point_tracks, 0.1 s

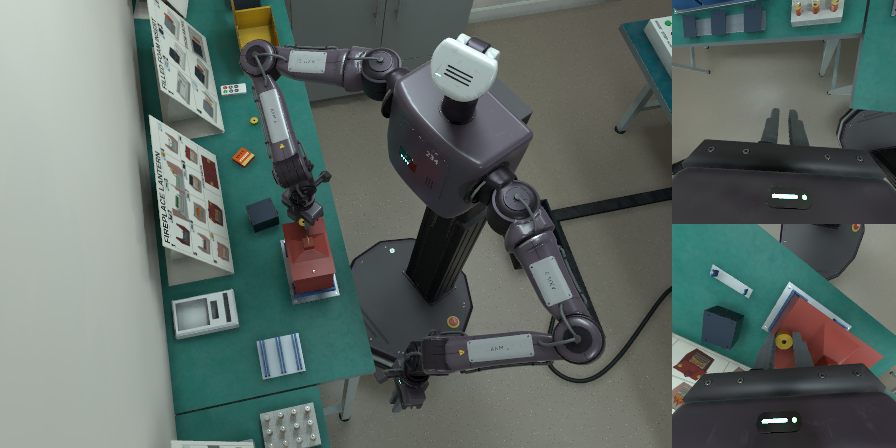R -92 -7 1779, -2 45 89, 77 58 -27, 24. L 148 444 1564, -24 71 67, -19 -71 68, 13. Base. Camera 1748, 2 -45 -89
0: (301.1, 199.8, 1.672)
1: (296.5, 215.9, 1.785)
2: (308.3, 224.9, 1.773)
10: (410.3, 376.7, 1.484)
11: (393.2, 397.2, 1.575)
12: (396.6, 409.3, 1.552)
base: (0.000, 0.000, 0.000)

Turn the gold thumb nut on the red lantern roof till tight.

0: (301.0, 199.9, 1.672)
1: (296.8, 213.6, 1.788)
2: (307.8, 227.5, 1.770)
10: (410.2, 376.6, 1.484)
11: (393.1, 397.0, 1.575)
12: (396.5, 409.2, 1.553)
